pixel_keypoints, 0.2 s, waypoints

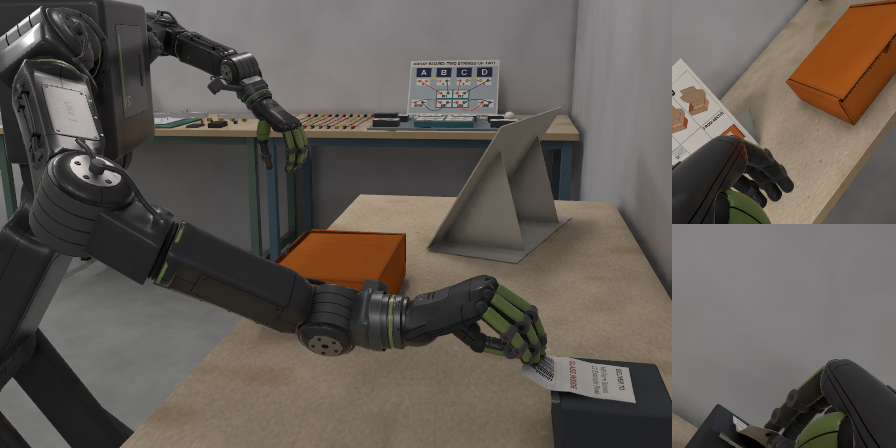R 212 134 770, 82 57 -4, 53 -78 -34, 0, tips 16 40 123, 23 50 125, 5 50 124, -12 46 120, -28 48 109. L -119 -125 1504, 3 97 25, -84 -11 53, 36, tips 15 -21 125, 21 -73 125, 4 -73 125, -13 -73 122, -28 -75 109. Base. Camera 434, -2 -97 -25

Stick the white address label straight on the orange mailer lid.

R604541486691648487703627487t501519492i496488495m500496498r500499500l500500500 L440325500433409499453412501t500500500i500500500l500500500 B500500500
